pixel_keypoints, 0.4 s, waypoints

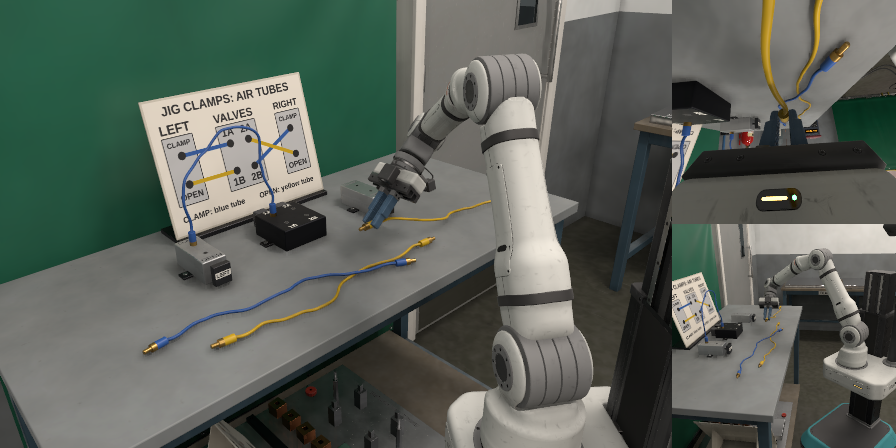R 76 -7 1205, -53 83 -14, 66 30 -69, 13. Base. Camera 598, -3 -90 -43

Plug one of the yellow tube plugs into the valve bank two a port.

R541391497513466505520471515 B500500500
